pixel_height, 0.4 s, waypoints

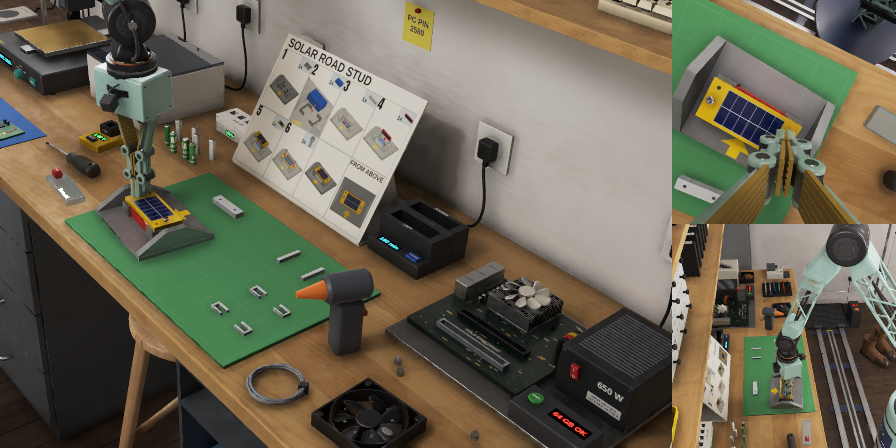R -330 905 1588, 0 100 1, -84 0 55, 0. Base. Camera 977, 3 52 85, 100 -5 0

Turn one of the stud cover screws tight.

R140189060499545501500 B500500500
